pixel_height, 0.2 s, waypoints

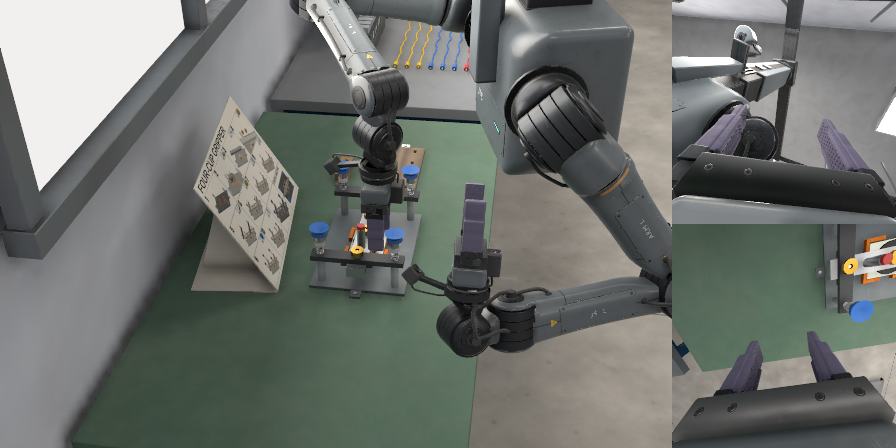R 43 943 1349, 0 100 0, 20 0 98, 60. L 178 713 1099, 8 -95 31, -13 -32 -94, 94. Base. Camera 1191, -2 56 83, 100 4 0

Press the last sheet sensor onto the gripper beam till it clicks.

R380237252 L474198479500500500500 B500500500
